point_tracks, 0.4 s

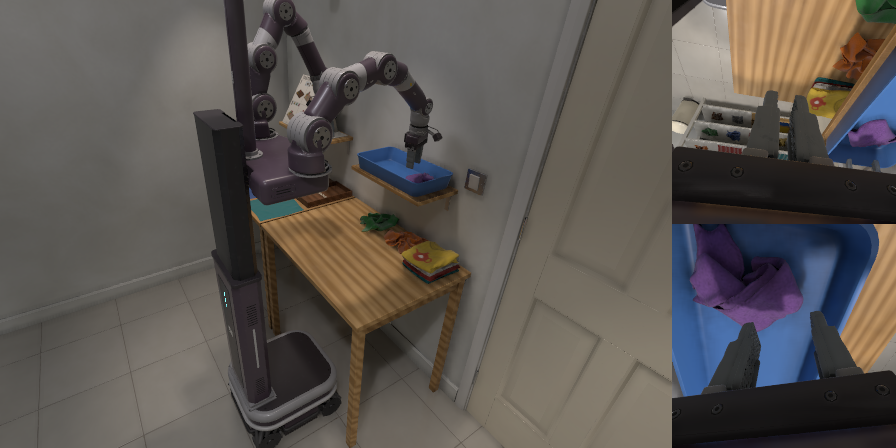R 305 -242 1468, -1 82 58, -60 46 -66, 50. L -28 -357 1494, 14 96 25, 84 -25 48, 14. Base. Camera 951, 2 -86 -50
0: (416.7, 132.3, 1.399)
1: (416.6, 158.4, 1.491)
2: (408.5, 164.6, 1.445)
10: (323.4, 102.9, 1.464)
11: (331.6, 133.4, 1.503)
12: (324.3, 134.6, 1.486)
base: (0.000, 0.000, 0.000)

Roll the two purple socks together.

0: (417.4, 136.2, 1.401)
1: (415.8, 161.3, 1.498)
2: (412.3, 169.1, 1.443)
